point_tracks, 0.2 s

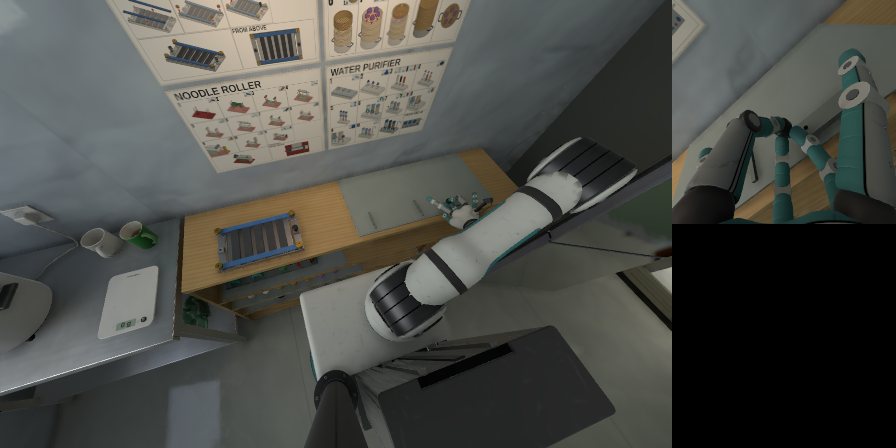R 480 -89 939, -10 -61 79, 4 79 62, 13, tips 0 -12 145, 93 -30 144, 10 10 146, -11 11 146, -100 -32 140. Base. Camera 1631, 0 -51 -86
0: (465.3, 219.0, 0.845)
1: (450.5, 198.5, 0.929)
2: (448.4, 205.1, 0.949)
3: (0.000, -0.012, 0.145)
4: (0.093, -0.030, 0.144)
5: (0.010, 0.010, 0.146)
6: (-0.011, 0.011, 0.146)
7: (-0.100, -0.032, 0.140)
base: (0.000, 0.000, 0.000)

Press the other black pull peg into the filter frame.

0: (465.0, 218.6, 0.845)
1: (449.8, 199.6, 0.933)
2: (448.5, 203.6, 0.946)
3: (0.000, -0.005, 0.141)
5: (0.003, 0.005, 0.142)
6: (-0.004, 0.004, 0.141)
